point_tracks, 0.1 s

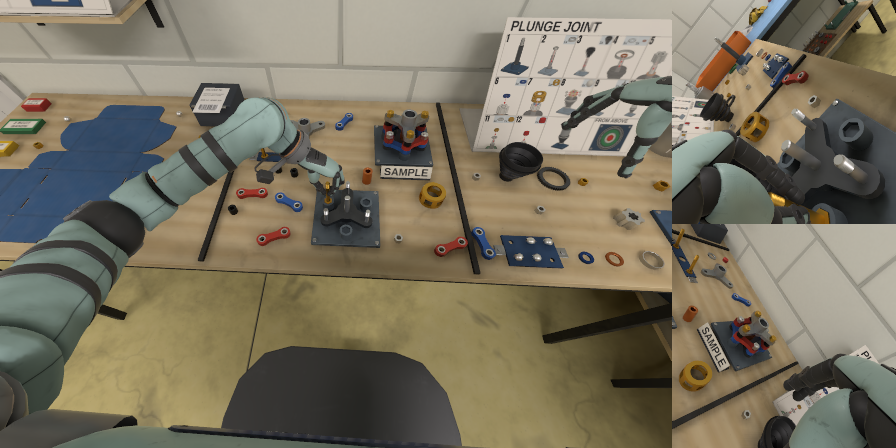R 365 -111 374, 1 52 86, -29 -82 50, 81, tips 13 -10 103, 18 89 104, 3 90 105. L -20 -74 595, 4 49 87, -100 -1 5, 3, tips 13 -31 104, 17 -45 105, 3 -48 106. Base. Camera 544, -1 -52 -85
0: (693.9, 52.8, 0.271)
1: (626.0, 169.8, 0.349)
2: (570.0, 121.3, 0.399)
3: (0.013, -0.010, 0.103)
4: (0.018, 0.089, 0.104)
5: (0.003, 0.090, 0.105)
10: (321.6, 150.4, 0.491)
11: (321.2, 189.7, 0.596)
12: (331.3, 189.7, 0.595)
13: (0.013, -0.031, 0.104)
14: (0.017, -0.045, 0.105)
15: (0.003, -0.048, 0.106)
base: (0.000, 0.000, 0.000)

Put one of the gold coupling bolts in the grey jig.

0: (694.0, 52.8, 0.271)
1: (626.1, 169.8, 0.349)
2: (570.1, 121.3, 0.399)
10: (321.5, 150.3, 0.491)
11: (320.5, 189.6, 0.596)
12: (331.9, 189.6, 0.594)
14: (0.017, -0.048, 0.105)
15: (0.003, -0.049, 0.105)
